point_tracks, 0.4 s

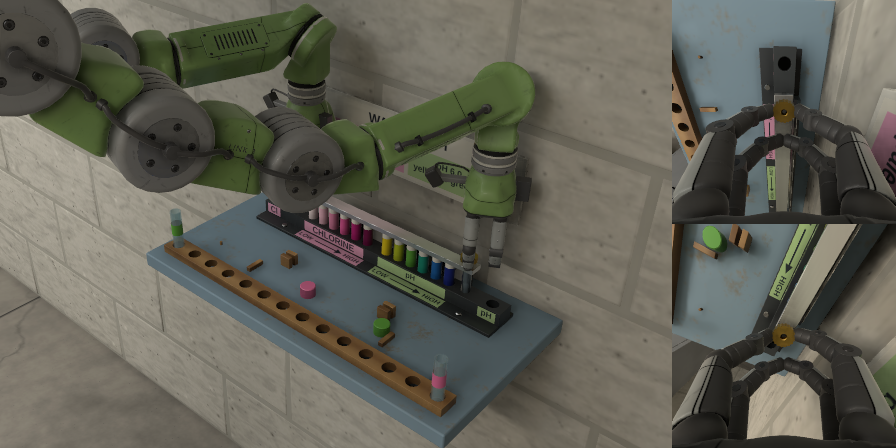R 211 47 1184, 0 84 54, 22 -53 82, 18, tips 18 -17 147, 18 17 146, -18 5 142, -18 -6 142. L -47 -72 1367, -1 84 54, 67 -40 63, 17, tips 19 16 146, 18 -17 146, -18 -5 142, -18 5 142. Base. Camera 770, 1 -84 -54
0: (490.0, 183.6, 1.119)
1: (480.2, 263.0, 1.169)
2: (482.2, 248.2, 1.200)
3: (0.018, -0.017, 0.147)
4: (0.018, 0.017, 0.146)
5: (-0.018, 0.005, 0.142)
6: (-0.018, -0.006, 0.142)
10: (306.0, 114.4, 1.301)
11: (314.5, 175.9, 1.378)
12: (299.1, 184.1, 1.355)
13: (0.019, 0.016, 0.146)
14: (0.018, -0.017, 0.146)
15: (-0.018, -0.005, 0.142)
16: (-0.018, 0.005, 0.142)
base: (0.000, 0.000, 0.000)

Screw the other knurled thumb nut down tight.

0: (483.0, 187.3, 1.109)
1: (467.3, 261.5, 1.170)
2: (481.6, 258.0, 1.178)
3: (0.018, 0.004, 0.137)
4: (0.018, -0.012, 0.132)
5: (-0.018, -0.011, 0.133)
6: (-0.018, 0.011, 0.133)
10: (297.7, 115.8, 1.296)
11: (306.0, 181.5, 1.361)
12: (292.2, 181.7, 1.361)
13: (0.019, -0.004, 0.136)
14: (0.018, 0.011, 0.132)
15: (-0.018, 0.011, 0.133)
16: (-0.018, -0.011, 0.133)
